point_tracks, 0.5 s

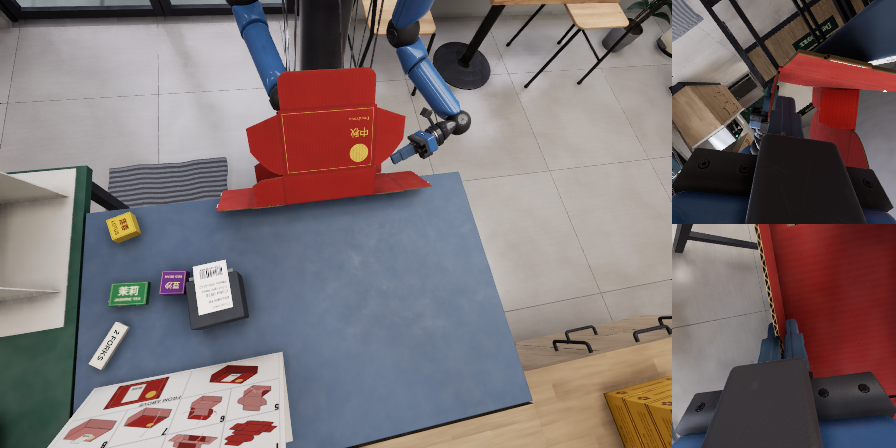R -48 -169 956, 42 78 46, 20 42 -89, 7. L 186 -206 978, -87 49 3, 22 44 -87, 0. Base. Camera 843, 11 -31 -94
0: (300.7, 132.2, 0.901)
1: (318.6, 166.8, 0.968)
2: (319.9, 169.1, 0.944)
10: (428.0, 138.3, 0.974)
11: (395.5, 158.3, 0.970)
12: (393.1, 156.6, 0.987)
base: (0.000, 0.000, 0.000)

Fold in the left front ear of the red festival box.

0: (300.8, 132.8, 0.901)
1: (318.9, 167.5, 0.966)
2: (319.9, 169.3, 0.948)
10: (408.9, 138.7, 0.996)
11: (377.1, 158.3, 0.992)
12: (375.0, 156.7, 1.010)
